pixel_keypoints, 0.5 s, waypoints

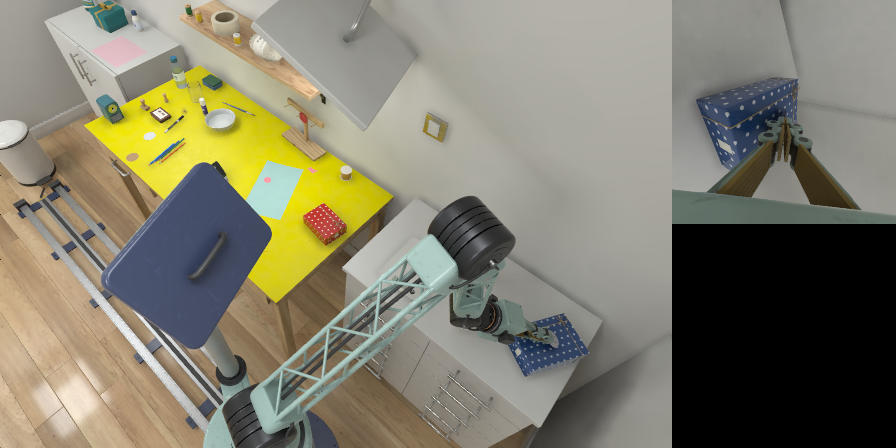R 651 351 1329, 86 33 39, 51 -49 -71, 0. Base. Camera 1445, 1 -59 -81

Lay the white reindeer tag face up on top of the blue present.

R680653500702669504711664496 B500500500
